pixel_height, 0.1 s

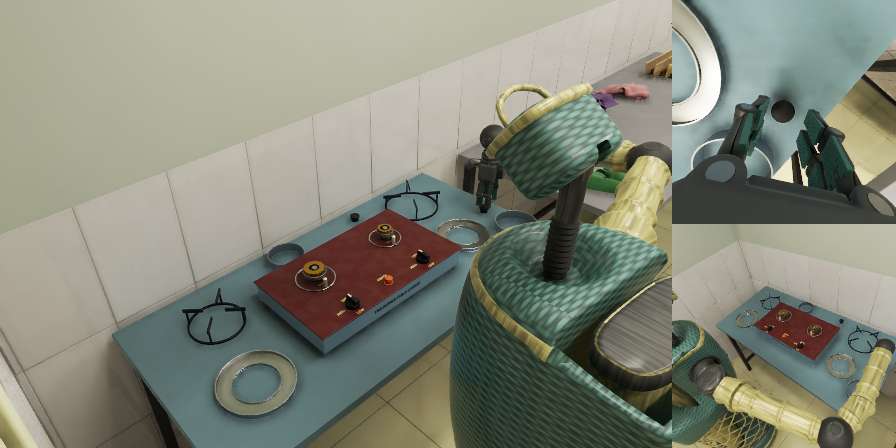R 471 1023 1650, 0 100 0, 52 0 85, 48. Base. Camera 1080, -3 56 83, 100 6 0

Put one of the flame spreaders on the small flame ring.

R485199051500500500500 B500500500
